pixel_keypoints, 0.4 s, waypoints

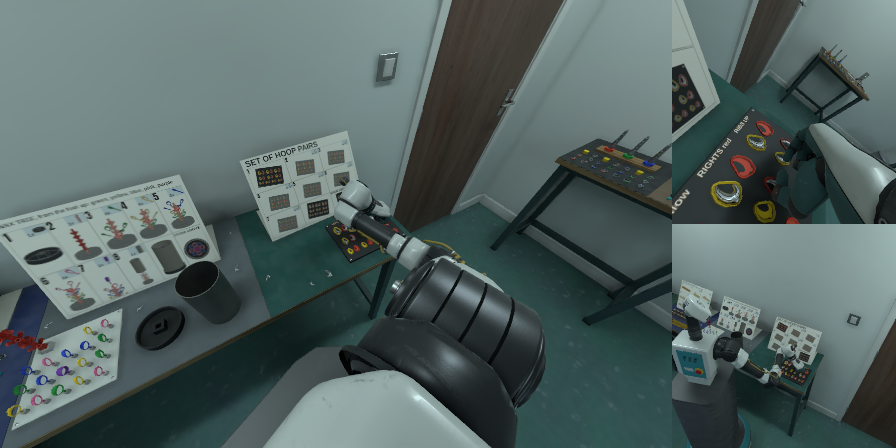R 143 -3 855, 0 68 74, 88 -34 32, 4, tips 17 33 106, 18 61 108, 7 43 73, -10 40 64, -22 40 57. Base. Head -48 47. Camera 664, 0 -68 -74

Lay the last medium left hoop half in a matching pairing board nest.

R522467473517507469522499482t500500500i500500500m499500501r500500502l500500501 B500500500
